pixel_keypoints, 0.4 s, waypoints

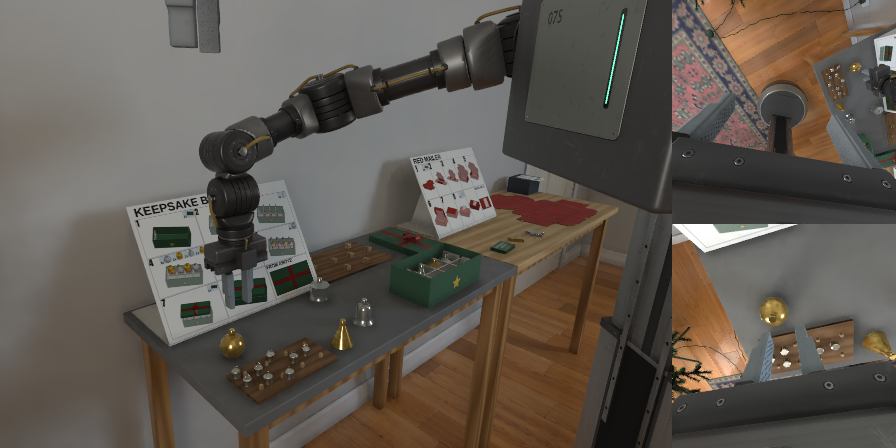R -190 146 907, -2 95 31, 72 -20 67, 28. L -126 -171 426, -3 95 31, -8 -31 95, 110. Base. Camera 546, 3 -95 -31

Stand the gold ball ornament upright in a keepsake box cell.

R392527488384619489405608489 L355081502375226501347211501 B500500500
